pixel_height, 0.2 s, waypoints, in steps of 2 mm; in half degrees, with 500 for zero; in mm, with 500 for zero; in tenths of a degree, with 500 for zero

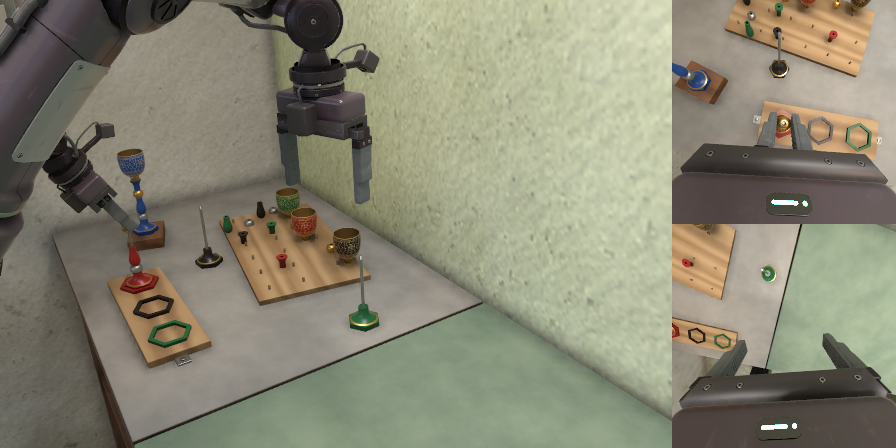R -32 295 773, 0 100 0, 76 0 -65, 110. L -403 444 1030, 42 86 30, 58 0 -82, 19. Base. Camera 1406, -3 42 91, 100 6 0

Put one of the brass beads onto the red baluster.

L128231471500500500495 B500500500
